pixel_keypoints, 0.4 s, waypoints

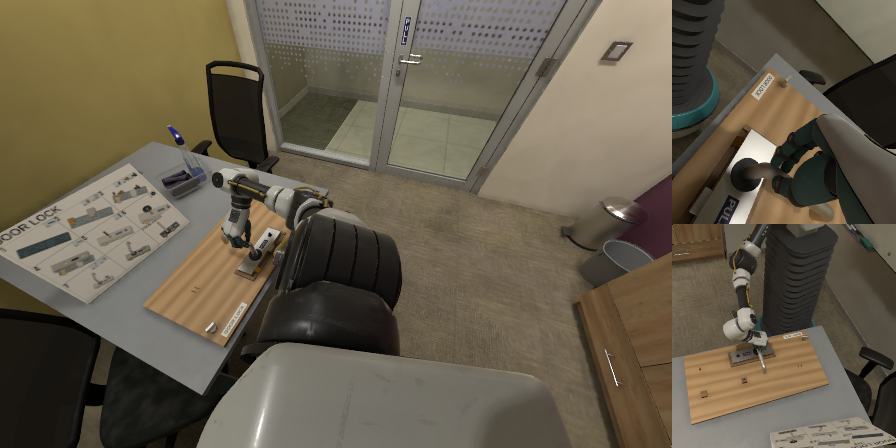R -318 64 819, -2 62 78, -36 72 -59, 6, tips 12 36 125, 24 56 126, 7 58 126, -10 40 66, -22 39 60. Base. Head -83 51. Camera 796, 0 -63 -78

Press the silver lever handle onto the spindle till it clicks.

R403500515415529508413534516t514506498i499498499m499491496r500500500l500500500
